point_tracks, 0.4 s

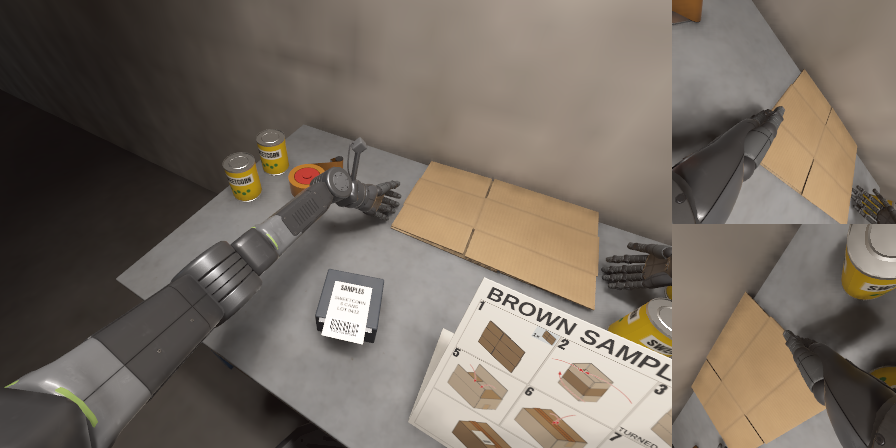R 572 49 646, -73 -25 63, 50 43 75, 28, tips 56 104 74, 26 141 101, 5 153 102, -17 145 97, -40 123 85. L 183 -42 738, 94 34 0, -6 16 -99, 30, tips 55 -104 74, 27 -144 97, 4 -153 102, -17 -145 97, -40 -123 85. Base. Head 5 47. Camera 623, -1 -65 -76
0: (686.2, 265.2, 0.570)
1: (605.5, 241.6, 0.628)
2: (601.8, 250.0, 0.664)
3: (0.056, 0.104, 0.074)
4: (0.026, 0.141, 0.101)
5: (0.005, 0.153, 0.102)
6: (-0.017, 0.145, 0.097)
7: (-0.040, 0.123, 0.085)
10: (364.0, 188.9, 0.739)
11: (412.2, 206.9, 0.714)
12: (408.5, 204.7, 0.763)
13: (0.055, -0.104, 0.074)
14: (0.027, -0.144, 0.097)
15: (0.004, -0.153, 0.102)
16: (-0.017, -0.145, 0.097)
17: (-0.040, -0.123, 0.085)
base: (0.000, 0.000, 0.000)
head: (0.089, 0.820)

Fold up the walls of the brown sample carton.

0: (671.1, 261.8, 0.579)
1: (592.9, 238.9, 0.637)
2: (590.0, 247.3, 0.673)
3: (0.055, 0.104, 0.074)
4: (0.027, 0.143, 0.097)
5: (0.004, 0.154, 0.102)
6: (-0.018, 0.145, 0.097)
7: (-0.040, 0.122, 0.086)
10: (371.5, 192.8, 0.733)
11: (420.4, 211.1, 0.709)
12: (416.1, 208.7, 0.758)
